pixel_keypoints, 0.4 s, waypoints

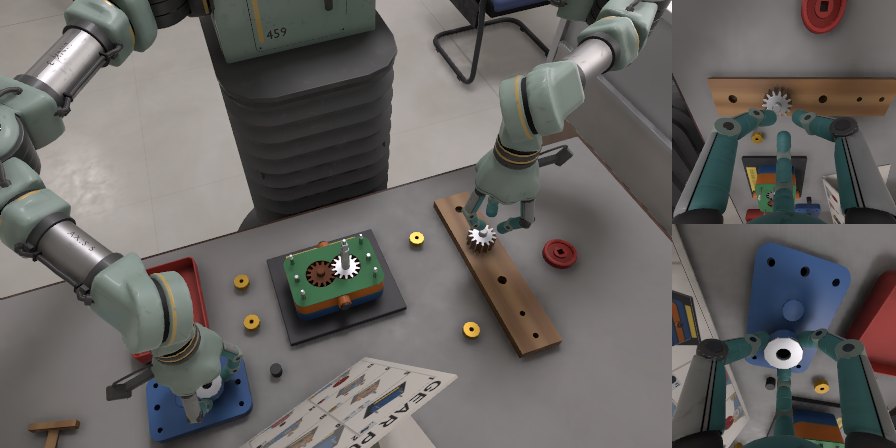R -188 236 735, 5 60 80, -4 -80 60, 36, tips 0 -27 145, 23 13 145, -22 13 145. L 254 -7 814, 4 60 80, 74 52 -42, 22, tips 0 19 147, 16 -9 146, -16 -10 147. Base. Camera 763, -5 -59 -80

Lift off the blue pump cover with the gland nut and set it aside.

R348690500369771497374705504t500495500i504503500m495502500 L671416501665502501643482501t500500500i500500500m500500500 B500500500
